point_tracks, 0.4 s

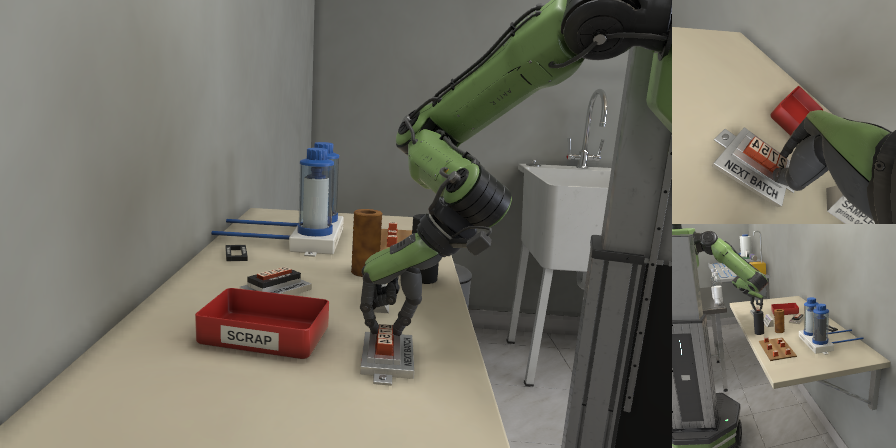R 72 144 829, -5 95 32, -99 -8 9, 6, tips 15 33 124, 16 62 125, 7 45 62, -10 43 56. Base. Camera 376, 4 -97 -24
0: (392.2, 245.7, 0.790)
1: (394.7, 325.5, 0.827)
2: (376.4, 323.7, 0.830)
3: (0.015, 0.033, 0.124)
4: (0.016, 0.062, 0.125)
5: (0.007, 0.045, 0.062)
6: (-0.010, 0.043, 0.056)
base: (0.000, 0.000, 0.000)

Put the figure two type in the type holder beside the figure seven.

0: (392.0, 245.3, 0.789)
1: (395.8, 325.3, 0.826)
2: (374.9, 323.3, 0.829)
3: (0.015, 0.030, 0.124)
4: (0.016, 0.066, 0.126)
